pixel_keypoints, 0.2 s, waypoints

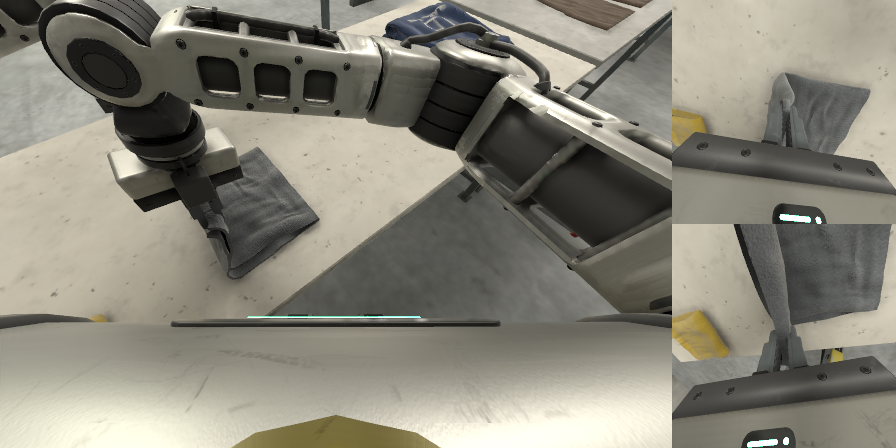R -187 -11 334, -14 56 82, 79 -43 43, 11. L -308 -156 412, -14 56 82, 79 -43 43, 7. Base. Head 0 62. Camera 1230, 0 -47 -88

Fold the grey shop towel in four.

R332392492361497497379485492 L285265492333373491320378496 B499500491 E499499
